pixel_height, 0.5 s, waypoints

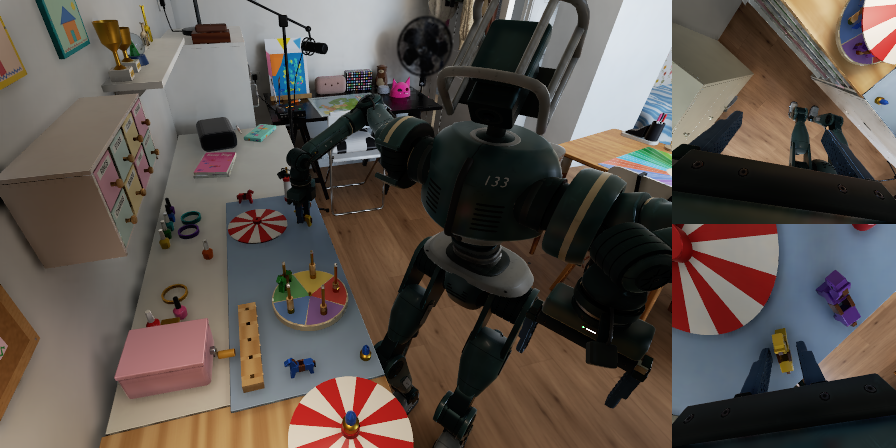R -115 702 1041, 1 100 0, 42 -1 91, 35. L 325 476 312, 0 100 0, -70 0 71, 110. Base. Camera 744, 0 58 82, 100 1 0

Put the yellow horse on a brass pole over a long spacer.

R303216039501501500465 L565367268 B500500500
